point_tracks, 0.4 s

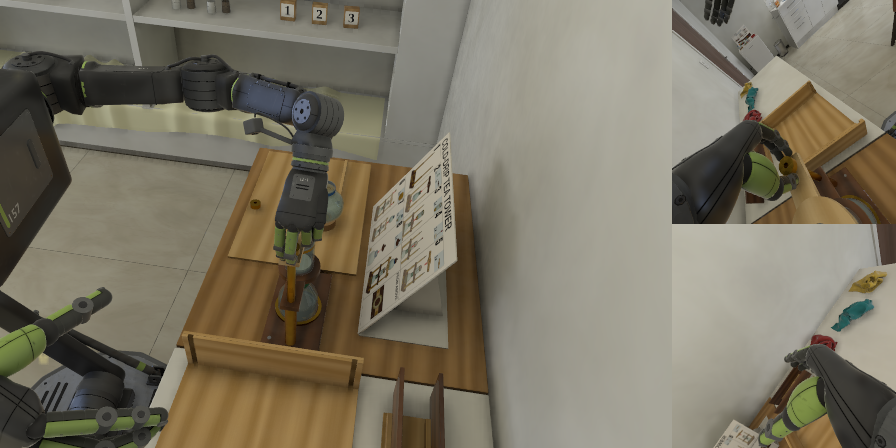R -180 114 440, 71 -18 69, 51 80 -32, 96, tips 15 -12 123, 21 106 124, 4 106 125, -13 107 122, -28 104 102. L -75 39 873, -7 73 68, 18 -66 73, 25, tips 17 -26 125, 24 -65 126, 6 -66 125, -10 -42 56, -22 -41 51. Base. Camera 1699, 7 -73 -68
0: (-49.2, 419.6, 0.357)
1: (97.4, 299.5, 0.458)
2: (150.0, 420.1, 0.421)
3: (0.015, -0.012, 0.123)
4: (0.021, 0.106, 0.124)
5: (0.004, 0.106, 0.125)
6: (-0.013, 0.107, 0.122)
7: (-0.028, 0.104, 0.102)
10: (291.1, 190.6, 0.791)
11: (293.7, 236.9, 0.889)
12: (287.2, 255.4, 0.856)
13: (0.017, -0.026, 0.125)
14: (0.024, -0.065, 0.126)
15: (0.006, -0.066, 0.125)
16: (-0.010, -0.042, 0.056)
17: (-0.022, -0.041, 0.051)
base: (0.000, 0.000, 0.000)

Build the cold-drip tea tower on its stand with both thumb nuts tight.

0: (-49.5, 417.7, 0.358)
1: (97.2, 298.2, 0.459)
2: (149.6, 418.6, 0.421)
10: (291.2, 189.8, 0.791)
11: (285.0, 235.0, 0.889)
12: (296.2, 255.1, 0.856)
13: (0.016, -0.024, 0.124)
14: (0.024, -0.069, 0.126)
15: (0.006, -0.070, 0.125)
16: (-0.010, -0.041, 0.060)
17: (-0.022, -0.041, 0.054)
